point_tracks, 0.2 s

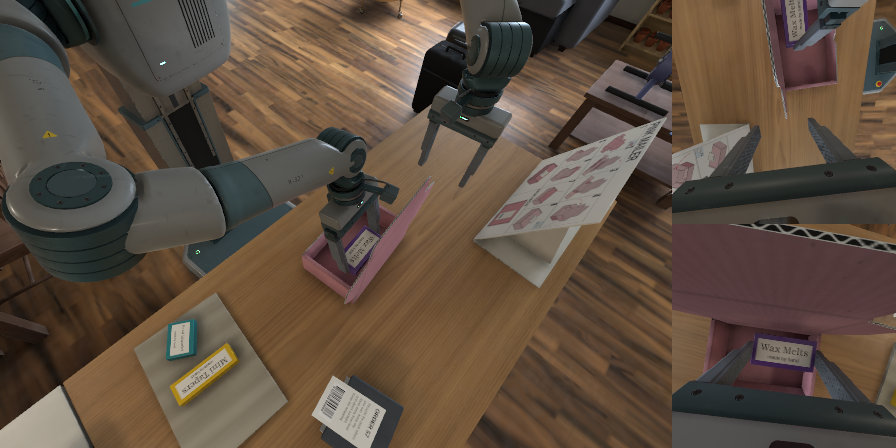R 53 52 698, 18 65 74, -61 66 -43, 109. L 234 -119 679, -2 53 85, -79 -52 31, 87. Base. Camera 740, 2 -53 -85
0: (351.0, 210.1, 0.609)
1: (374.6, 227.2, 0.725)
2: (341.3, 267.4, 0.670)
10: (462.7, 124.5, 0.578)
11: (420.9, 157.1, 0.696)
12: (465.2, 180.2, 0.663)
base: (0.000, 0.000, 0.000)

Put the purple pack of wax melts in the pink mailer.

0: (357.5, 208.6, 0.613)
1: (379.3, 227.1, 0.727)
2: (349.1, 264.1, 0.676)
10: (462.7, 124.4, 0.577)
11: (420.9, 157.0, 0.696)
12: (465.3, 180.1, 0.663)
